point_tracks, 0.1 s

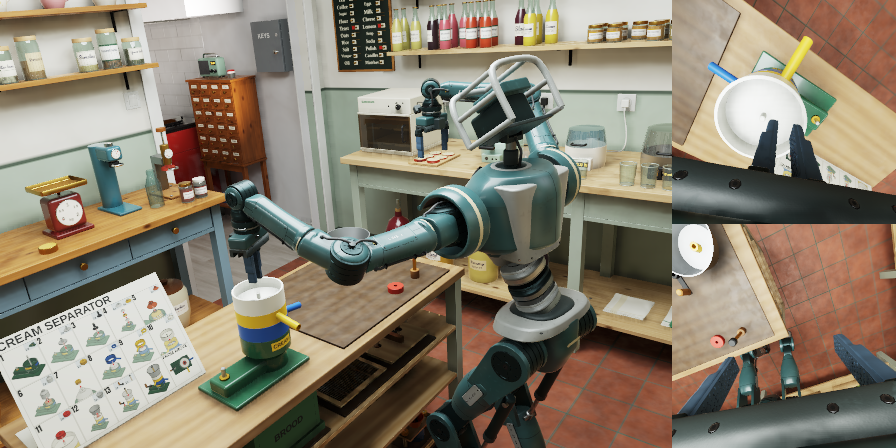R 331 -251 1944, 10 93 35, 77 -29 57, 110. L -198 127 1397, 10 93 35, -36 36 -86, 15. Base. Camera 870, -10 -93 -35
0: (430.6, 114.3, 1.902)
1: (418.9, 153.6, 1.907)
2: (444.5, 145.3, 1.981)
10: (246.5, 229.5, 1.354)
11: (250.6, 278.0, 1.382)
12: (257.5, 271.6, 1.412)
base: (0.000, 0.000, 0.000)

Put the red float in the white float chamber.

0: (430.6, 114.3, 1.902)
1: (418.9, 153.6, 1.907)
2: (444.4, 145.3, 1.981)
10: (248.7, 227.1, 1.359)
11: (252.5, 275.6, 1.386)
12: (259.6, 269.3, 1.416)
